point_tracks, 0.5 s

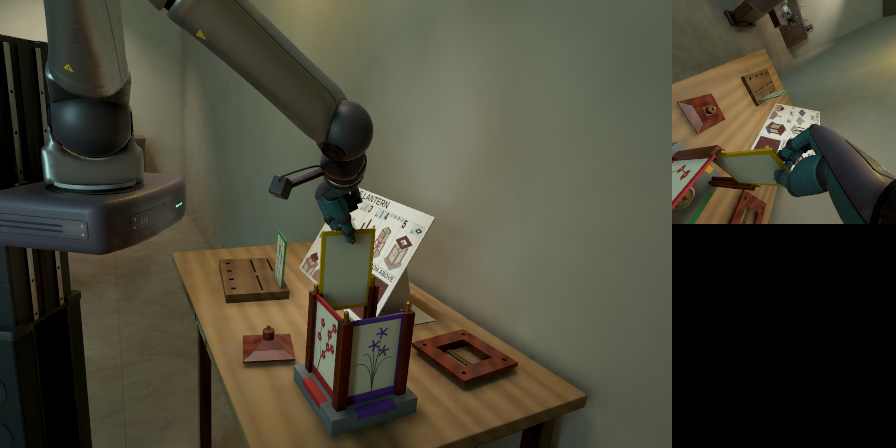R 20 19 768, 34 81 48, -42 -32 85, 0, tips 15 40 124, 24 53 125, 6 54 125, -10 43 56, -22 41 51. Base. Camera 1294, 7 -96 -26
0: (321.6, 173.4, 0.711)
1: (349.2, 235.9, 0.760)
2: (344.0, 231.9, 0.777)
3: (0.015, 0.040, 0.124)
4: (0.024, 0.053, 0.125)
5: (0.006, 0.054, 0.125)
6: (-0.010, 0.043, 0.056)
7: (-0.022, 0.041, 0.051)
base: (0.000, 0.000, 0.000)

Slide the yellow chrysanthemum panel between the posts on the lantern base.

0: (318.1, 229.0, 0.735)
1: (345.1, 286.2, 0.783)
2: (340.0, 281.2, 0.801)
3: (0.017, 0.052, 0.120)
4: (0.022, 0.046, 0.122)
5: (0.006, 0.049, 0.123)
7: (-0.021, 0.041, 0.051)
